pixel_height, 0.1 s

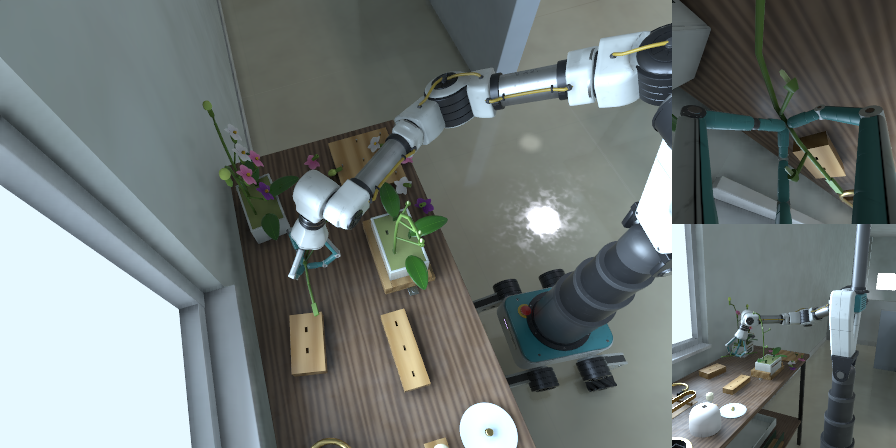R -191 1030 412, -25 95 -21, 58 -3 -82, 3, tips 0 -5 166, 11 6 167, -6 2 167. Base. Camera 1079, -9 88 47, 99 10 0

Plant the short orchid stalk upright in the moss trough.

R302270053500500500497t500504498i492496496m507497496 B500500500
